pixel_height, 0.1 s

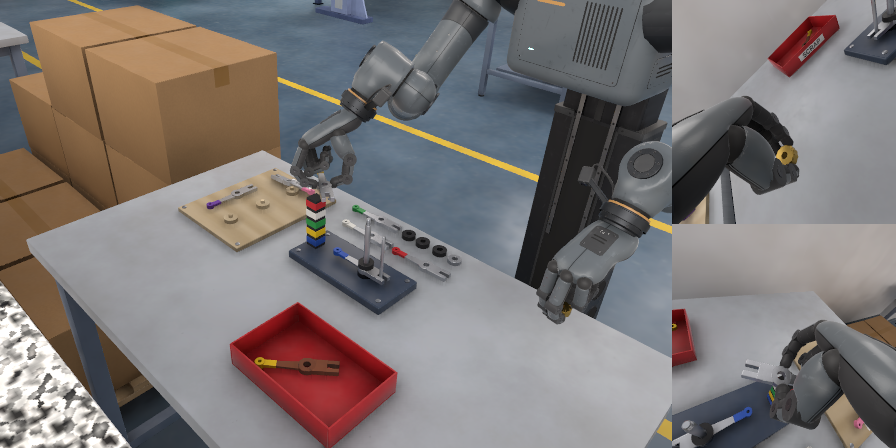R -13 477 846, 4 95 -32, -100 6 5, 10, tips 17 27 108, 25 63 109, 6 45 63, -14 43 56. L 339 544 628, -1 100 0, 81 1 59, 21, tips 17 -27 123, 25 -65 125, 6 -64 125, -14 -42 56. Base. Camera 619, 1 55 84, 100 -2 0

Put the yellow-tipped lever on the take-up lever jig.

R333192142500482499490t501503499i500495497m500500500r500500500 L560304076500500500485t501484496i500508498m499508497r500500500
